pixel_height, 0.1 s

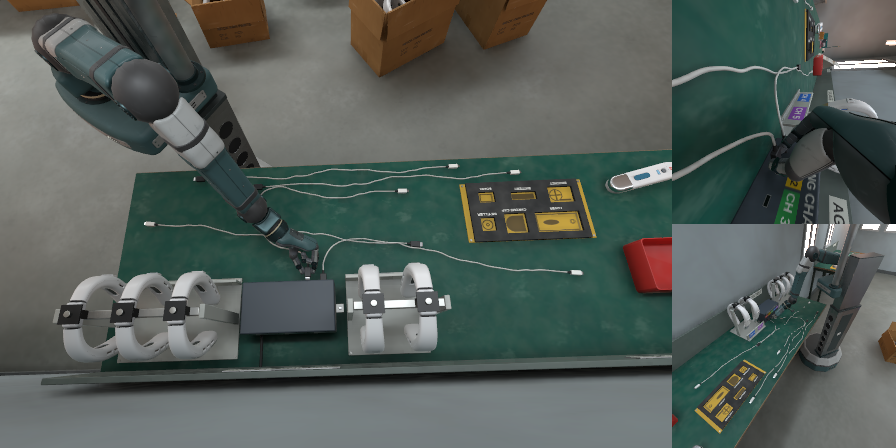R -112 951 199, 6 72 -69, 100 -2 6, 4, tips 16 34 124, 15 62 126, 7 45 63. Base. Camera 989, -3 94 33, 100 3 0

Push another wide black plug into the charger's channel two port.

R306269038500500500496t501510498i501489497m500499501
